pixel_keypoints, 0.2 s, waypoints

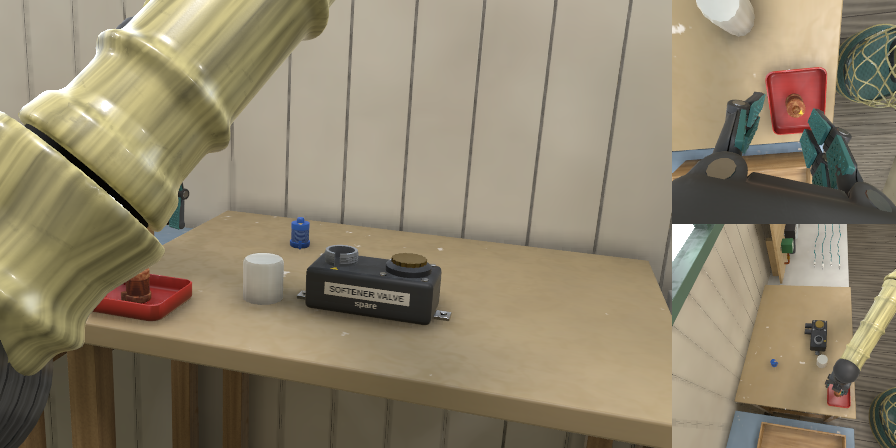R -259 -7 1003, -5 96 26, -62 18 -76, 59. Base. Camera 386, 4 -96 -26

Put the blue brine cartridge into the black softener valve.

R339348536362467532315479539 B500500500
